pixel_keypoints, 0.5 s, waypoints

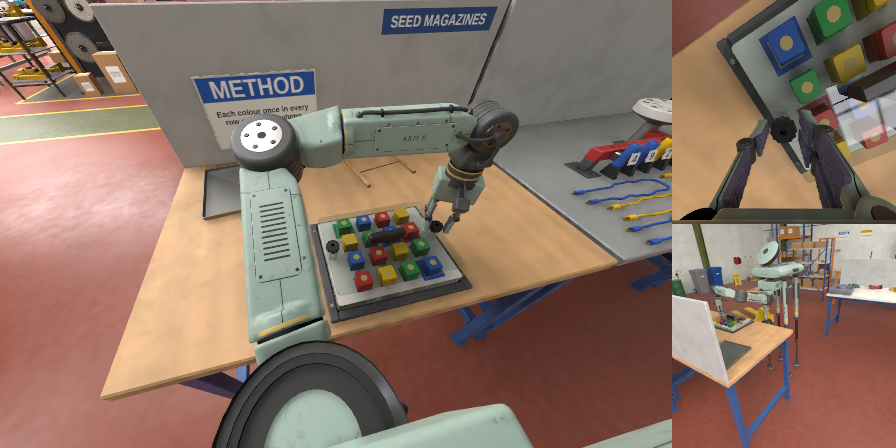R 252 0 559, 0 68 74, -96 -20 18, 38. Base. Camera 499, 0 -68 -74

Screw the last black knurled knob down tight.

R618441502605490535593508467 B500500500
